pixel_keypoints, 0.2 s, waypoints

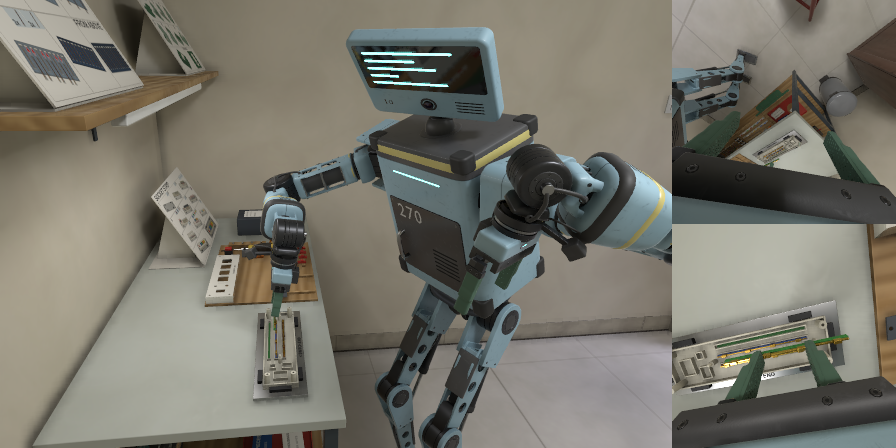R -160 215 1198, -19 93 32, -13 -35 93, 54. L 236 109 723, -18 84 51, -74 23 -63, 110. Base. Camera 715, 2 -94 -35

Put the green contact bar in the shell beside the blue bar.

R443574474434646477435626471 L674507500623621500666581500 B500500500
